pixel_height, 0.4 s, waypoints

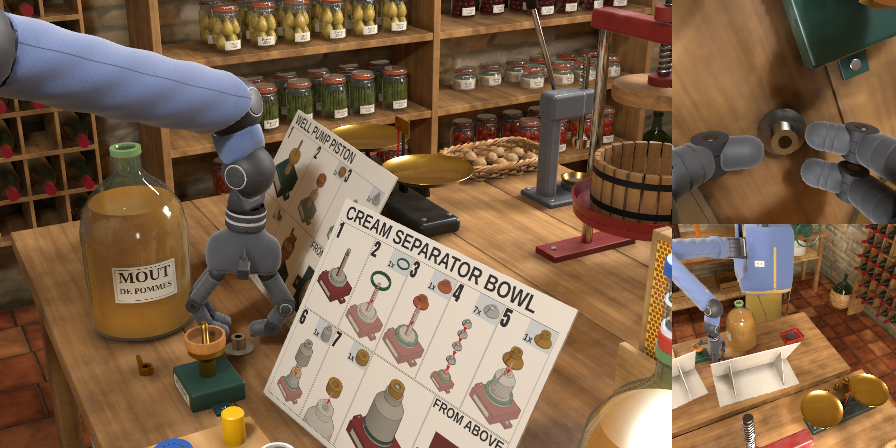R -162 698 1263, -11 99 -1, -99 -11 -1, 28, tips 0 -26 159, 15 24 160, -15 24 160. Base. Camera 729, -1 38 92, 100 2 0

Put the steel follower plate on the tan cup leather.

R238340016500500500501t500500500i500500500m500500500 B500500500
